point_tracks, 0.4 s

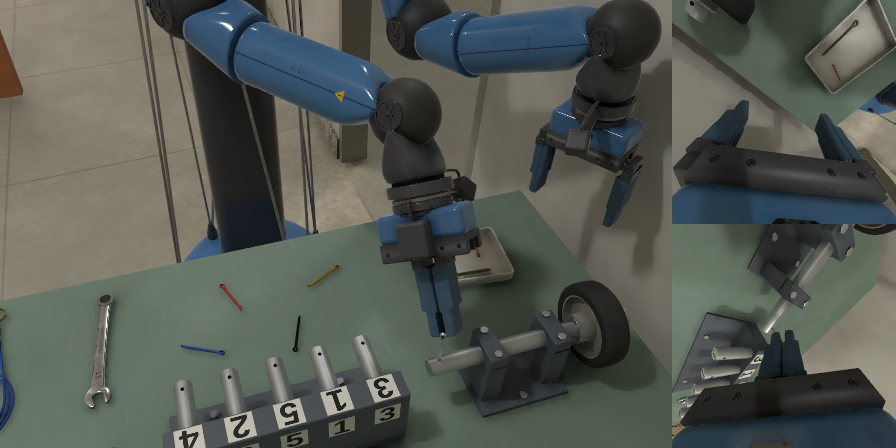R 116 104 683, 20 98 6, 85 -14 -50, 6. L 311 -36 840, 1 76 65, -72 -44 53, 94. Camera 661, -1 -74 -68
0: (423.0, 210.7, 0.676)
1: (432.9, 322.3, 0.690)
2: (456.1, 320.7, 0.676)
10: (597.0, 115.9, 0.762)
11: (534.8, 177.9, 0.870)
12: (615.2, 214.8, 0.810)

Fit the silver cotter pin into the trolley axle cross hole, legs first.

0: (420.2, 234.5, 0.698)
1: (432.6, 342.0, 0.711)
2: (449.6, 341.1, 0.701)
